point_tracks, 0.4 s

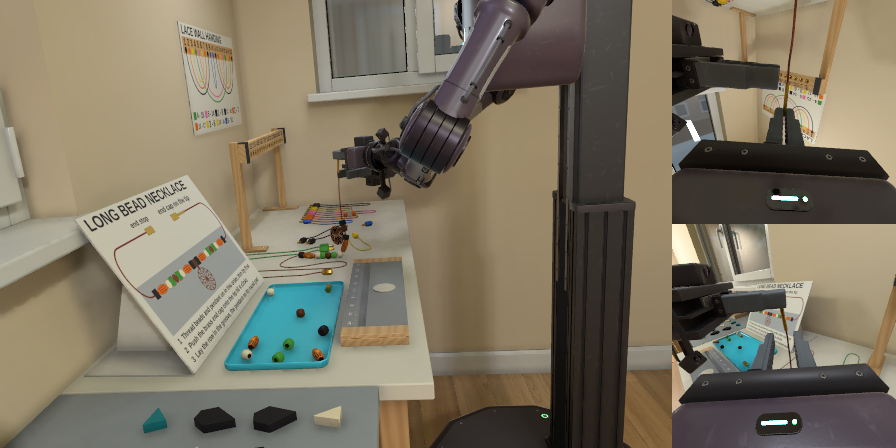R 26 -127 1343, -77 22 -60, -63 -13 76, 26. L 8 -173 1314, -63 -12 76, -77 21 -61, 3. Base. Camera 417, -8 -97 -24
0: (379.2, 165.9, 1.415)
1: (351.3, 173.6, 1.325)
2: (339.6, 172.7, 1.360)
10: (371.2, 154.8, 1.222)
11: (334.6, 154.4, 1.307)
12: (341.7, 153.2, 1.321)
base: (0.000, 0.000, 0.000)

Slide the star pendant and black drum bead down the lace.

0: (374.3, 166.6, 1.404)
1: (345.8, 174.2, 1.314)
2: (334.2, 173.2, 1.349)
10: (370.9, 154.9, 1.222)
11: (334.8, 154.3, 1.308)
12: (341.0, 153.3, 1.320)
